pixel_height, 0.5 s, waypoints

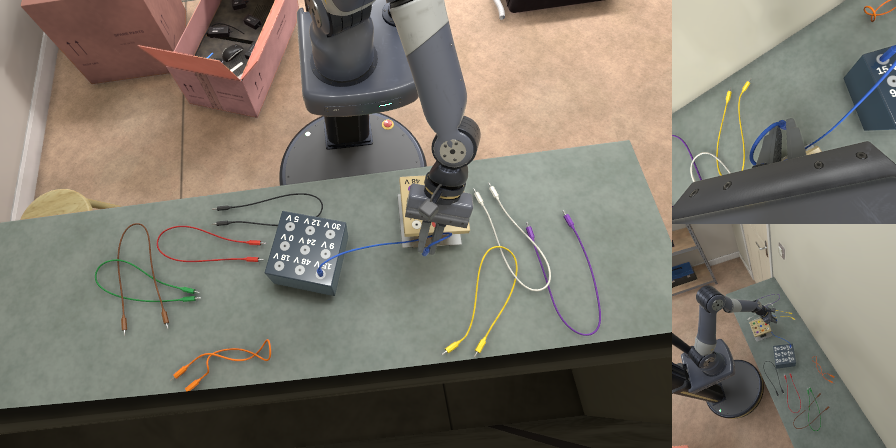R 116 815 264, -15 84 -52, -98 -4 21, 10. Base. Camera 968, -7 93 36, 100 8 0

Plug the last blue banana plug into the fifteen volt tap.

R435212177505542475490 B500500500
